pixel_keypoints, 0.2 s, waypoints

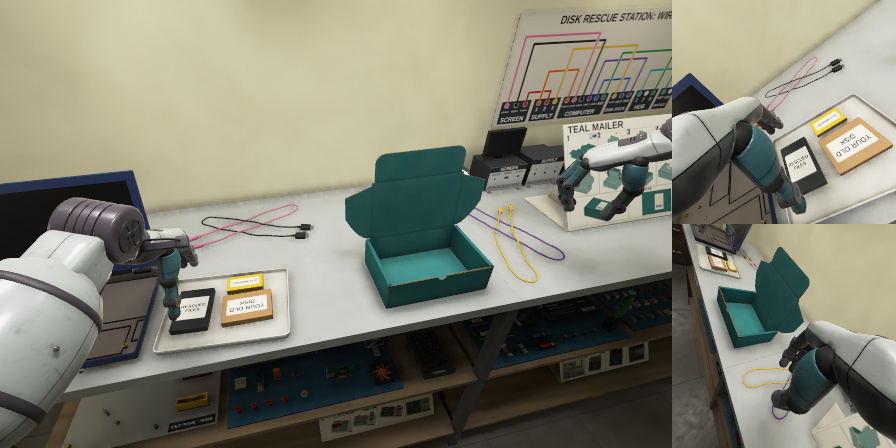R 526 -36 682, 2 81 59, -80 -34 50, 44, tips 21 26 153, 30 90 154, 6 90 154. L -315 121 671, 2 82 58, 16 57 -81, 119, tips 21 14 152, 30 -129 154, 6 -130 155. Base. Camera 586, -2 -81 -58

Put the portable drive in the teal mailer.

R778392500767479502735467498t500500500i500500500m500500500 L331523513t500500501i500500500m500500500 B500500500
